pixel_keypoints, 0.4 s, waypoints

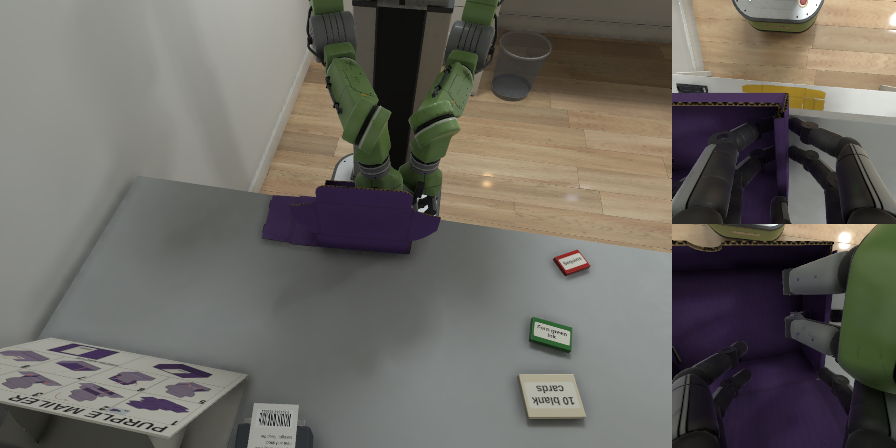R 110 -6 939, 23 66 71, 96 -2 -29, 80, tips 19 -48 147, 18 48 147, -18 48 147, -18 -48 147. L 170 -27 999, -4 62 78, 99 15 -6, 5, tips 18 11 144, 18 -11 144, -18 -10 143, -18 12 144. Base. Camera 1643, -3 -57 -82

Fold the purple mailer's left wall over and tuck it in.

R541436507529496504569496510i500489501m500500500r500500500 L586427498579482499571481498t500490495i500519491m500517492r500482492 B500500500
